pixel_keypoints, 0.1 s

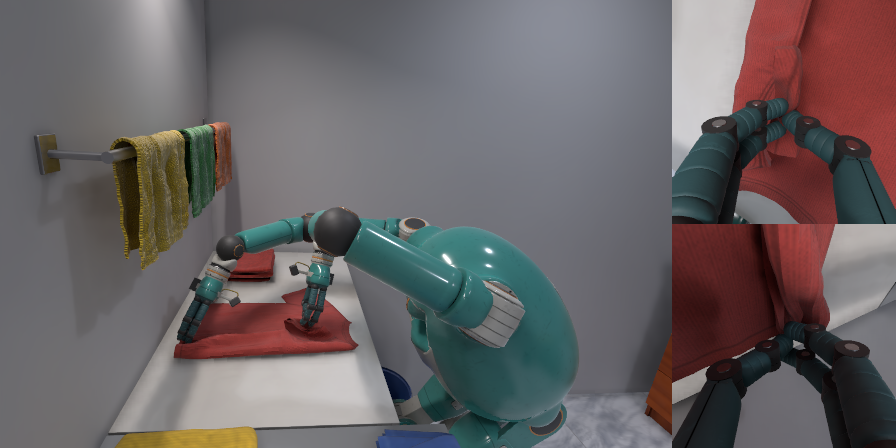R -363 270 898, -37 88 -30, 23 -22 -95, 0, tips 0 -1 145, 12 8 148, -12 1 147. L -76 250 967, -24 96 -15, -39 4 92, 0, tips 0 7 146, 12 -4 147, -12 -5 147. Base. Camera 1356, 6 -96 -29

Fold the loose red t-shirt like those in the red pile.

R374596506352664504351664504t500513494i500486494m500489494 L482576509469642507472644508t500471482i500520489m500522488
